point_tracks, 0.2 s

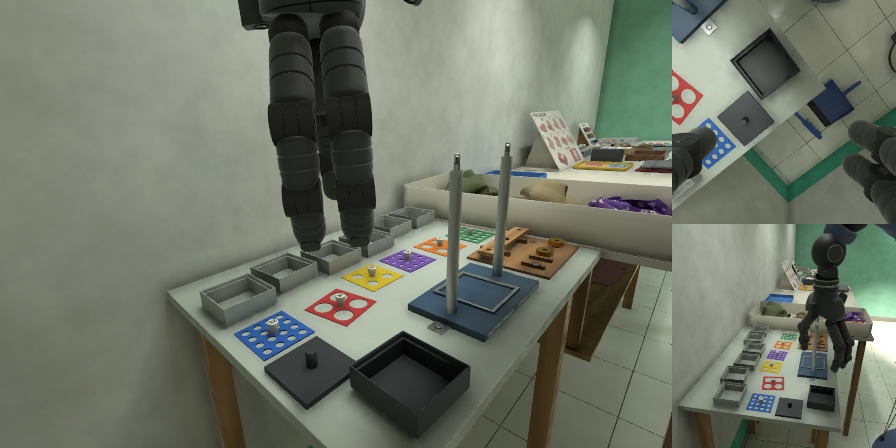R -2 -25 270, 10 95 29, 0 29 -96, 107, tips 0 -68 178, 15 62 179, -15 62 179. Camera 286, -6 -95 -29
0: (314.1, 22.1, 0.235)
1: (332.9, 178.4, 0.331)
2: (330.9, 212.3, 0.209)
3: (0.000, -0.068, 0.178)
4: (0.015, 0.062, 0.179)
5: (-0.015, 0.062, 0.179)

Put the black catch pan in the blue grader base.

0: (334.4, 71.1, 0.250)
1: (339.6, 208.9, 0.340)
2: (366.2, 249.3, 0.230)
3: (0.000, -0.056, 0.178)
4: (0.015, 0.055, 0.179)
5: (-0.015, 0.055, 0.179)
